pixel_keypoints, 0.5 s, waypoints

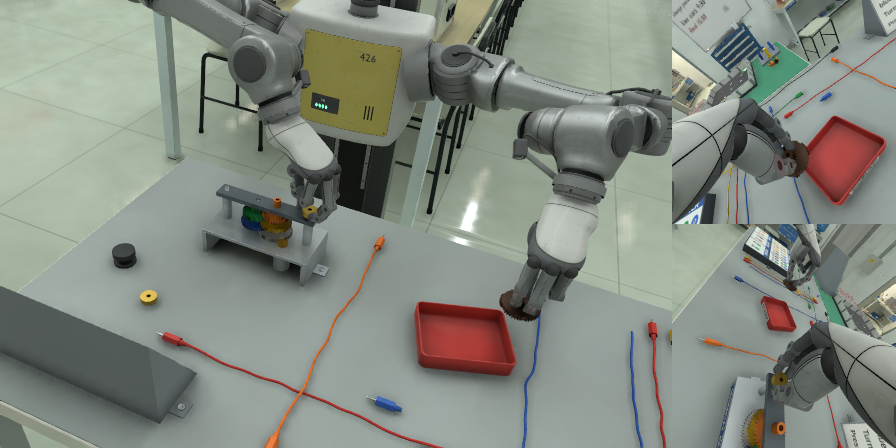R -41 -27 883, -11 78 61, 73 48 -48, 16, tips 16 33 134, 26 65 136, 6 66 135, -11 45 61. L 263 99 770, -11 78 61, 36 -54 76, 9, tips 16 -37 134, 26 -63 136, 7 -61 135, -11 -46 63. Camera 648, 11 -79 -61

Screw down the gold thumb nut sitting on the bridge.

R480375501476467500472479501t500516495i498491497m500493497r500500500 L717505500687599495686612504t502493498i499505498m500503499r500500500
